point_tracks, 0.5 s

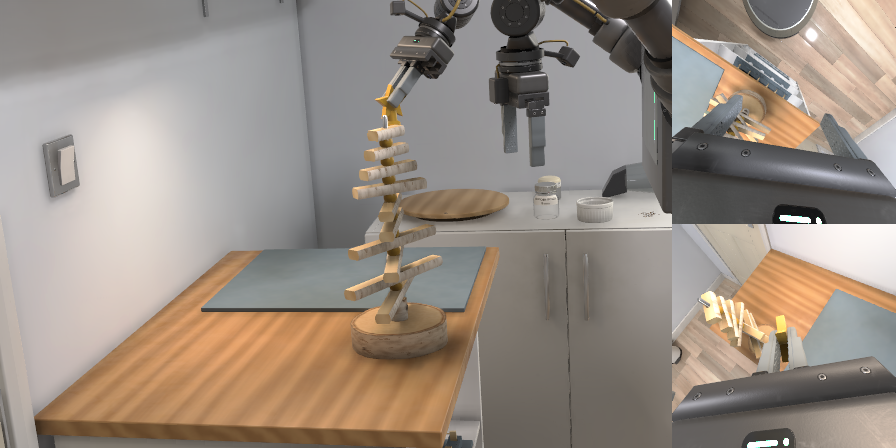R 97 -217 1776, -55 82 -15, -49 -18 85, 12. L 281 -109 1543, 8 97 25, 15 23 -96, 110. Base. Camera 611, -8 -97 -24
0: (428.4, 42.8, 1.795)
1: (395.8, 98.4, 1.763)
2: (386.0, 97.1, 1.790)
10: (519.5, 70.1, 1.513)
11: (537.2, 157.6, 1.480)
12: (508.6, 143.4, 1.605)
base: (0.000, 0.000, 0.000)

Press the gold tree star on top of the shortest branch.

0: (424.9, 13.8, 1.709)
1: (397.5, 71.4, 1.667)
2: (388.6, 71.3, 1.682)
10: (519.4, 70.1, 1.513)
11: (537.1, 157.6, 1.481)
12: (508.5, 143.4, 1.605)
